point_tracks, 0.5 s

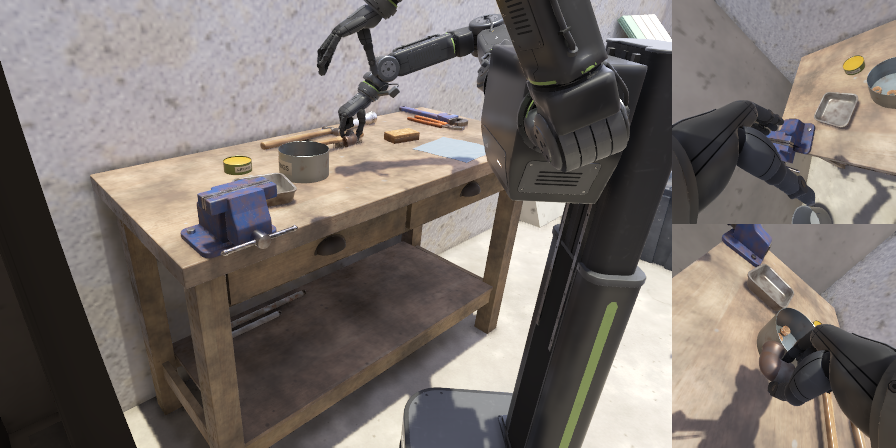R 42 -241 1277, -2 89 46, -93 15 -34, 12, tips 12 23 104, 12 57 104, 5 38 52, -9 36 47, -18 35 43. L 25 -298 889, -1 89 45, 100 5 -7, 81, tips 13 10 103, 18 -89 104, 3 -90 105, -11 -90 102, -24 -88 86. Camera 1342, 1 -89 -45
0: (351.6, 91.9, 1.222)
1: (355.4, 135.5, 1.282)
2: (344.8, 136.6, 1.271)
3: (0.012, 0.023, 0.104)
4: (0.012, 0.057, 0.104)
5: (0.005, 0.038, 0.052)
6: (-0.009, 0.036, 0.047)
7: (-0.018, 0.035, 0.043)
10: (349.8, -0.6, 0.835)
11: (374.3, 69.1, 0.886)
12: (322.3, 67.8, 0.893)
13: (0.013, 0.010, 0.103)
14: (0.018, -0.089, 0.104)
15: (0.003, -0.090, 0.105)
16: (-0.011, -0.090, 0.102)
17: (-0.024, -0.088, 0.086)

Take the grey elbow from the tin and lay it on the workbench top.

0: (354.2, 121.2, 1.260)
1: (356.2, 162.5, 1.318)
2: (349.8, 163.3, 1.311)
3: (0.014, 0.041, 0.098)
4: (0.015, 0.039, 0.099)
10: (349.2, -0.3, 0.837)
11: (373.6, 69.3, 0.887)
12: (321.7, 68.0, 0.895)
